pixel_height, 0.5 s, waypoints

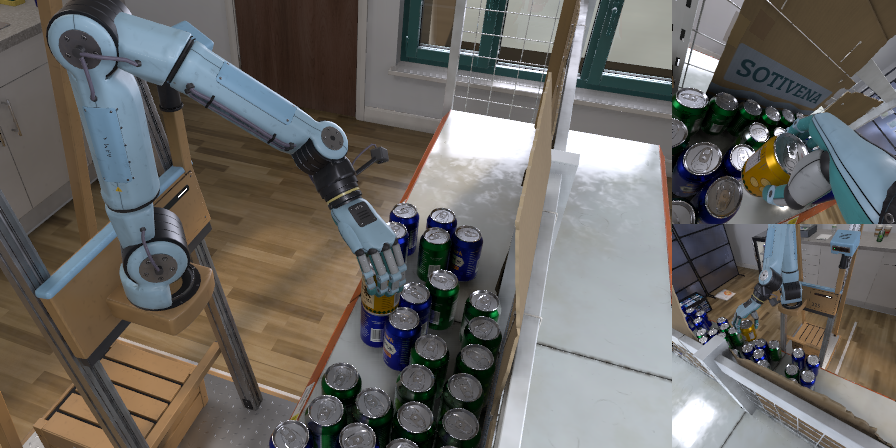R 74 693 729, 11 98 -15, 57 -19 -80, 59, tips 15 10 125, 21 85 125, 3 83 125, -12 78 121, -28 80 109. Camera 901, 0 62 78, 100 0 0

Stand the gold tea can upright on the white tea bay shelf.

R399222214500486500485t502530495i499482498m502489498r500500500l500500500
